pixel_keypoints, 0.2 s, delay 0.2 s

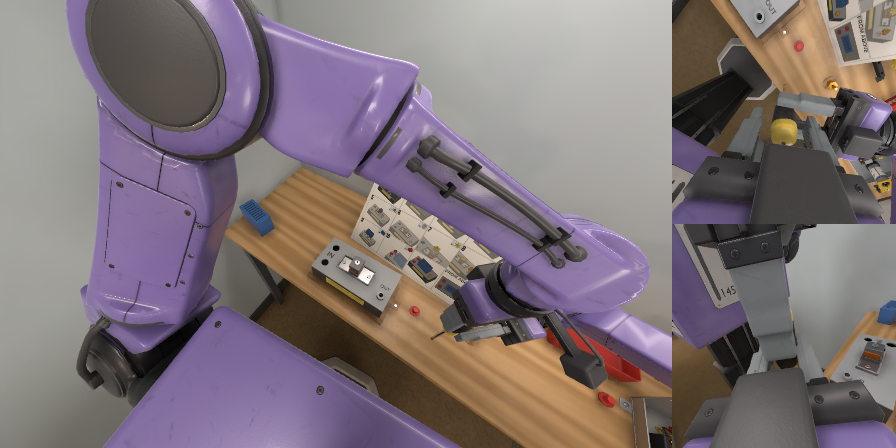R 221 180 406, -98 17 -6, -17 -79 59, 33. L 221 161 380, 0 61 79, 99 -13 10, 56. Base. Camera 688, 0 -60 -80

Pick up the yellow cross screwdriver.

R682627500623655525617637477 L670601507648634505607645506 B500500500
